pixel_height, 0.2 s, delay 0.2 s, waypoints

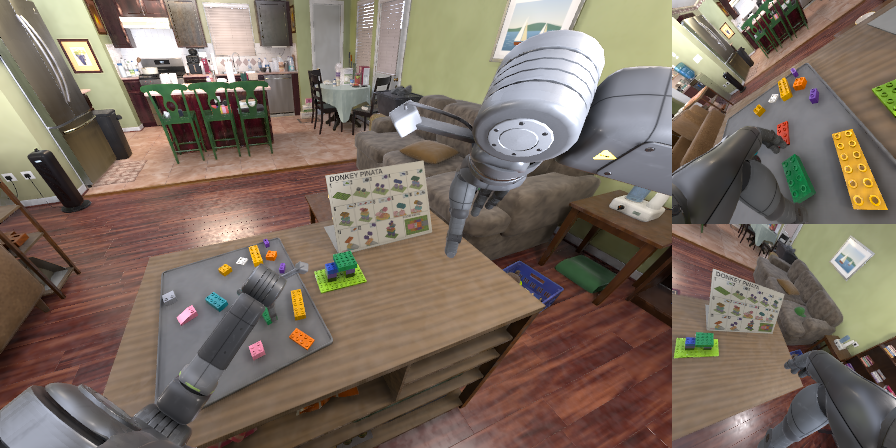R 186 235 316, 0 100 0, 43 0 90, 96, tips 15 -12 123, 21 106 124, 4 106 125, -13 107 122, -28 104 102. L -201 611 443, 0 100 0, 61 0 -79, 85, tips 15 4 125, 24 -96 126, 6 -97 125, -10 -40 66, -21 -39 60. Base. Camera 662, 0 59 81, 100 0 0

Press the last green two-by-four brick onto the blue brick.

R454225427 L265308033500500500491t500496500i500504500m500505500r500500500l500500500 B500500500
